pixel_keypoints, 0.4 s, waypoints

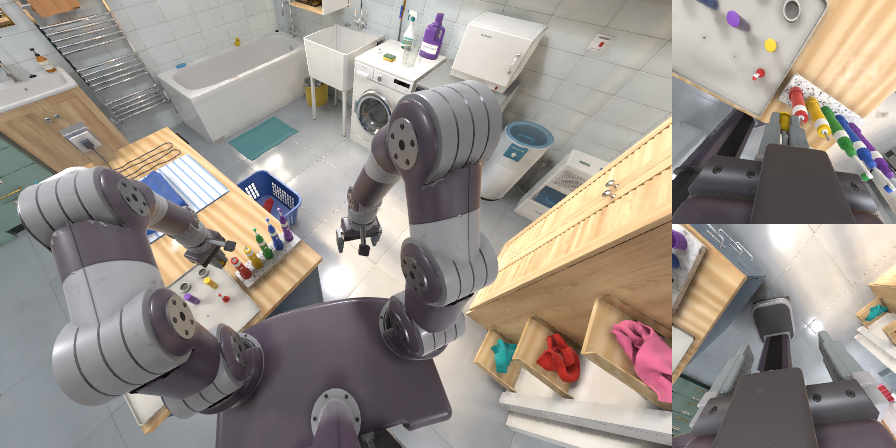R 64 60 700, 0 54 84, 98 -18 11, 94. L -368 120 730, 0 55 83, 34 -78 52, 15. Base. Camera 892, 0 -54 -84

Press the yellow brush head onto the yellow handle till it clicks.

R523496501502533501538523501 L392498554407524541405531553 B500500500
